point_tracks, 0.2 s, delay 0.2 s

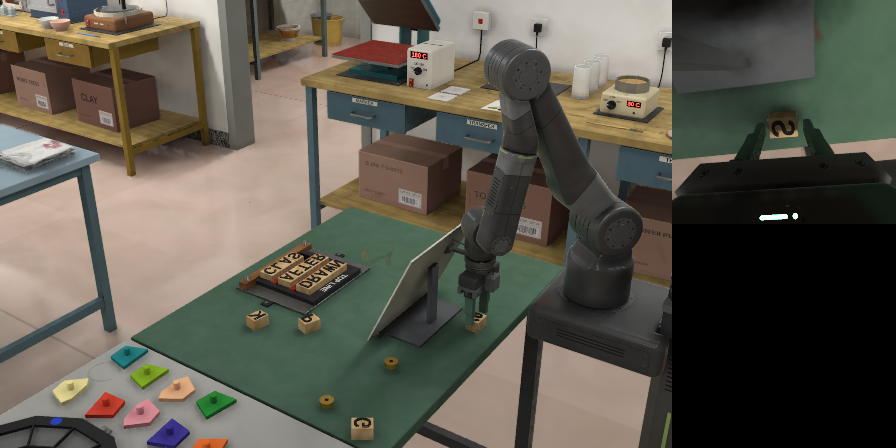R 325 207 1830, 2 90 43, 62 -36 70, 54. Base. Camera 1024, -2 -90 -43
0: (478.5, 267.1, 1.777)
1: (467.7, 319.6, 1.804)
2: (483.5, 305.8, 1.856)
base: (0.000, 0.000, 0.000)

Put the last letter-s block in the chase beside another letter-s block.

0: (478.2, 269.9, 1.780)
1: (467.3, 322.4, 1.806)
2: (483.1, 308.4, 1.858)
